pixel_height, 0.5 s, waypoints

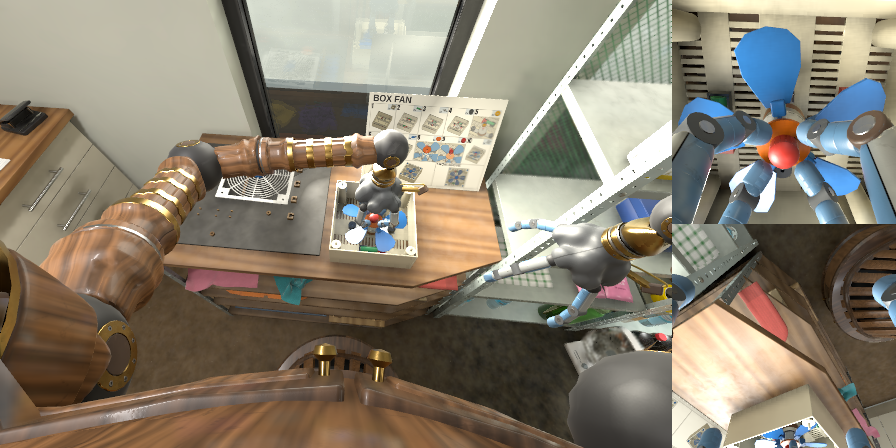R 447 607 222, -14 99 10, -98 -12 -16, 195, tips 0 -110 179, 109 0 179, 0 109 179, -109 0 179. L 115 733 444, 0 100 0, 66 0 -75, 39, tips 0 29 179, 29 0 178, 0 -29 178, -28 0 178. Base. Head 6 60. Camera 820, 0 87 49, 100 0 0

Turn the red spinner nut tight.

R533270212500500500500t500500500i500500500m500500500r500500500 L374216087500501500487t500493500i493500500m500507500r506500500 B500500500 E499500
